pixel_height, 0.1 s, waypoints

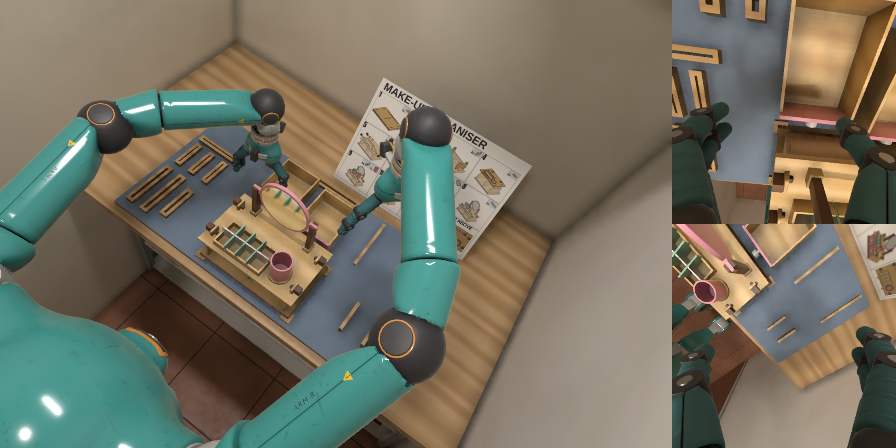R 213 695 458, 0 100 -1, 93 1 37, 126, tips 0 -81 142, 12 80 143, -12 79 144. L -24 910 689, -1 100 0, 86 1 -50, 111, tips 0 64 146, 12 -64 146, -12 -64 147. Base. Camera 1020, 15 84 53, 98 -17 0

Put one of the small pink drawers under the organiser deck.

R382219324501500498500t500500500m500501500 L276188096500505499503t500502500i500499500m500500500 B500500500
